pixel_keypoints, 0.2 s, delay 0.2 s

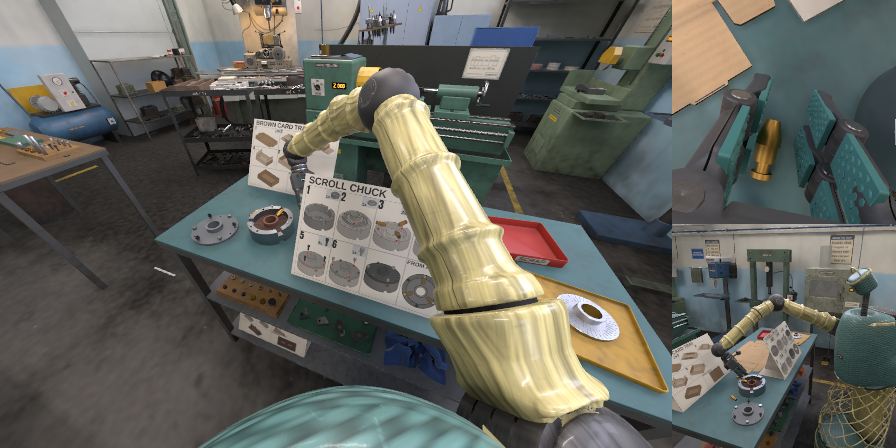R -105 -51 867, 21 97 13, -93 24 -27, 30. Base. Head -20 40. Camera 554, 0 -77 -64

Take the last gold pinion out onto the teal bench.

R464425481476470480467473484 B500500500
